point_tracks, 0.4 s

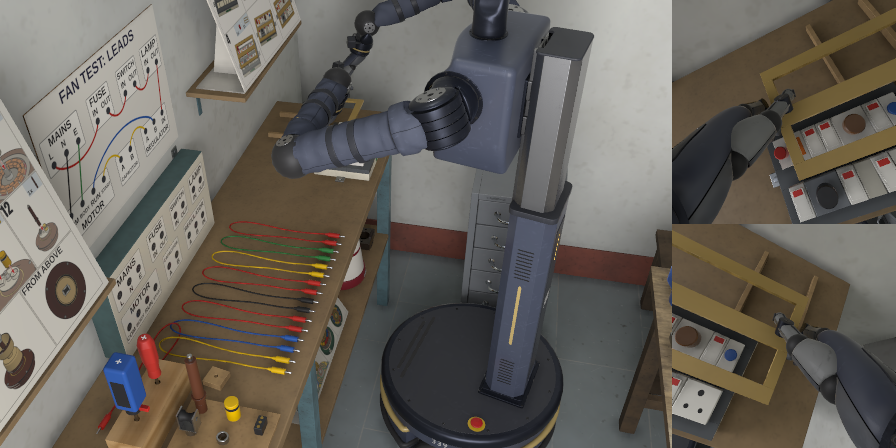R 56 -369 2148, 32 90 30, -86 15 49, 0, tips 64 96 80, 22 80 105, 5 84 111, -13 78 106, -31 69 91. L -4 -221 1968, 44 59 67, 89 -22 -39, 0, tips 64 -95 80, 23 -81 105, 5 -84 111, -13 -79 106, -32 -69 91. Base. Camera 1947, -3 -78 -63
0: (340.8, 58.9, 2.112)
1: (356.8, 97.3, 2.143)
2: (350.9, 98.9, 2.152)
3: (0.064, 0.096, 0.080)
4: (0.022, 0.080, 0.105)
5: (0.005, 0.084, 0.111)
6: (-0.013, 0.078, 0.106)
7: (-0.031, 0.069, 0.091)
10: (313.0, 110.4, 1.888)
11: (336.7, 140.3, 1.965)
12: (330.1, 142.3, 1.972)
13: (0.064, -0.095, 0.080)
14: (0.023, -0.081, 0.105)
15: (0.005, -0.084, 0.111)
16: (-0.013, -0.079, 0.106)
17: (-0.032, -0.069, 0.091)
base: (0.000, 0.000, 0.000)

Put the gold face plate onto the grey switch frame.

0: (359.4, 67.1, 2.079)
1: (375.1, 106.5, 2.101)
2: (369.0, 108.3, 2.110)
3: (0.064, 0.096, 0.079)
4: (0.024, 0.080, 0.105)
7: (-0.031, 0.068, 0.091)
10: (331.7, 122.8, 1.847)
11: (356.2, 150.6, 1.927)
12: (349.5, 152.4, 1.935)
13: (0.064, -0.096, 0.080)
14: (0.024, -0.080, 0.105)
